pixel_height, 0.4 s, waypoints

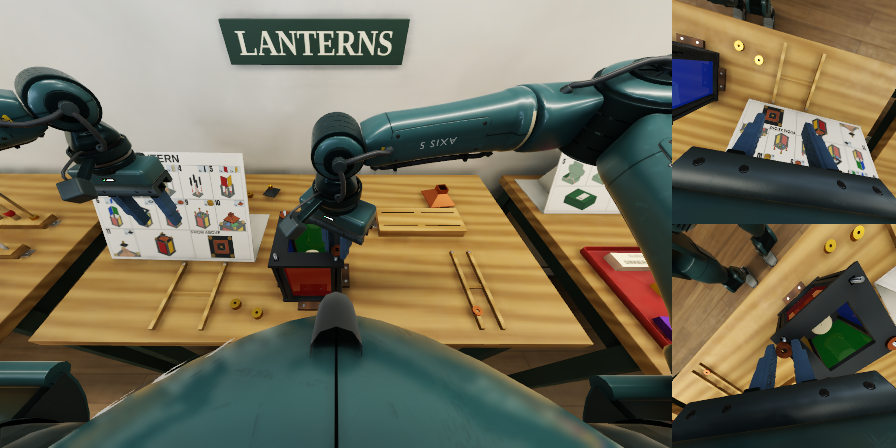R 2 347 245, 0 100 0, -86 0 50, 22. L -340 314 293, -1 100 -2, -100 -1 -1, 52. Base. Head 0 49. Camera 564, 0 75 66, 100 0 0

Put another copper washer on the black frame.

R335251209500500500479 B500500500
